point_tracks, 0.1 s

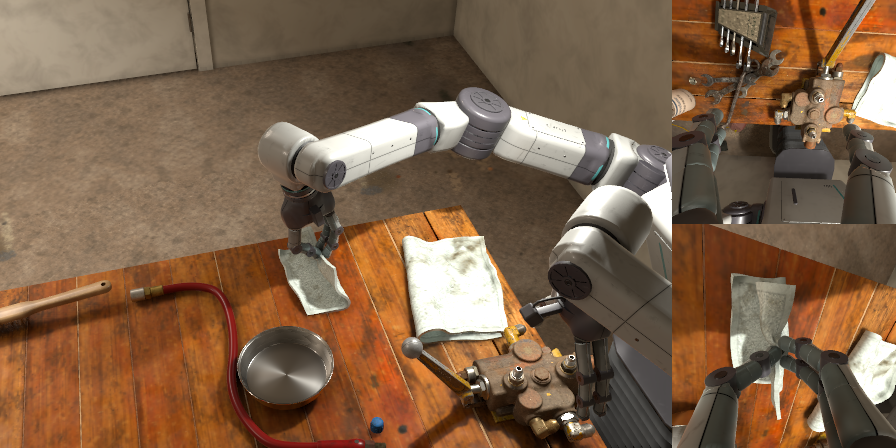R -26 43 1318, 20 66 73, 84 -49 22, 0, tips 0 -11 144, 12 2 146, -12 2 146. L 296 177 973, 0 73 68, -27 -65 71, 126, tips 0 75 145, 12 -74 147, -12 -74 147. Camera 1853, 0 -73 -68
0: (304.7, 201.1, 1.231)
1: (315.3, 250.1, 1.316)
2: (324.9, 244.4, 1.320)
3: (0.000, -0.011, 0.144)
4: (0.012, 0.002, 0.146)
5: (-0.012, 0.002, 0.146)
10: (583.4, 297.7, 0.891)
11: (536.9, 317.4, 1.024)
12: (591.1, 405.7, 0.921)
13: (0.000, 0.075, 0.145)
14: (0.012, -0.074, 0.147)
15: (-0.012, -0.074, 0.147)

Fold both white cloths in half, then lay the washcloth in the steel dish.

0: (309.5, 197.9, 1.231)
1: (319.9, 247.2, 1.316)
2: (329.5, 241.5, 1.321)
3: (0.000, 0.012, 0.132)
4: (0.012, -0.016, 0.135)
5: (-0.012, -0.015, 0.135)
10: (582.9, 297.6, 0.891)
11: (536.4, 317.4, 1.024)
12: (590.6, 405.6, 0.921)
